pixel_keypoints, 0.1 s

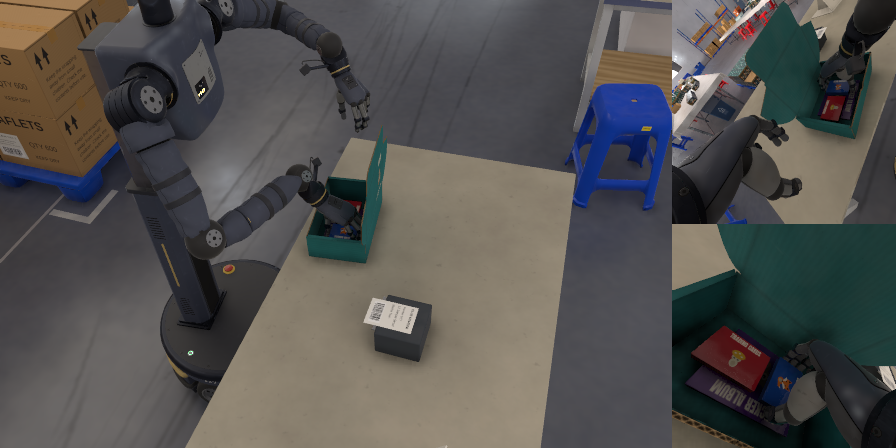R 23 19 1725, 7 71 71, 97 11 -20, 71, tips 16 5 125, 21 90 125, 4 91 125, -12 90 121, -28 88 109. L 45 -300 1793, 7 70 71, -60 -54 59, 59, tips 15 -10 125, 24 -84 126, 7 -84 125, -10 -40 66, -21 -39 60. Base. Camera 1264, -7 -70 -71

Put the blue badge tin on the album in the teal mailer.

R504462500493506499521510501t499500500i500499500m500499500r500499500l500500500 L512293500505335501524355499t500500500i500500500m500500499r500500500l500499499 B500500500
